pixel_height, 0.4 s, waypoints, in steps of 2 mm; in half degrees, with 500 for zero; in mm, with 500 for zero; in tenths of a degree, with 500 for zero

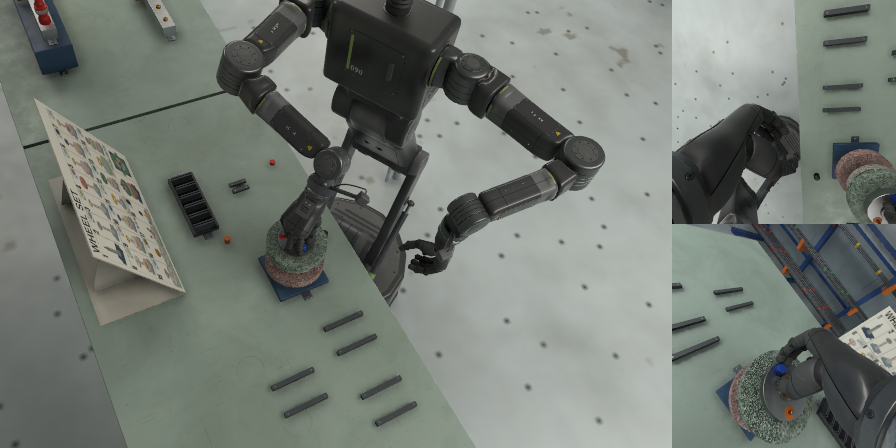R 65 1264 795, 1 100 -2, -60 0 -80, 23, tips 15 28 125, 23 66 126, 7 66 126, -10 42 59, -22 41 53. L 316 1247 769, -68 66 32, -56 -75 34, 40, tips 15 -19 124, 21 -74 125, 4 -75 125, -12 -75 122, -28 -77 109. Base. Camera 2294, 9 82 56, 99 -11 0

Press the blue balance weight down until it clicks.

R302243518500500500501t500500500i500501500m500501500r500499505l501498506 L408256523500501500499t500500500i500501500m500500500r500500500l500500500 B500500500
